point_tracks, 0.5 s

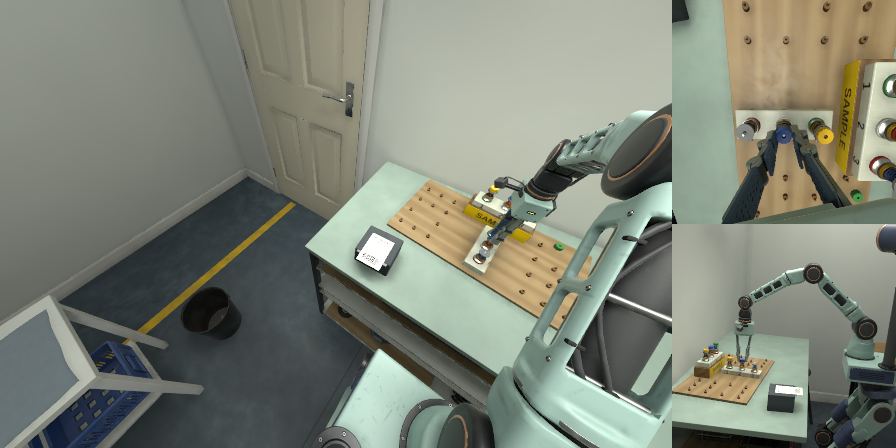R 503 34 700, -1 62 78, 45 -70 56, 24. Base. Camera 673, 0 -62 -78
0: (521.3, 208.1, 0.606)
1: (495.8, 239.3, 0.688)
2: (496.4, 228.9, 0.712)
base: (0.000, 0.000, 0.000)

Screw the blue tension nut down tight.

0: (521.1, 207.8, 0.607)
1: (493.9, 236.7, 0.694)
2: (497.8, 230.9, 0.708)
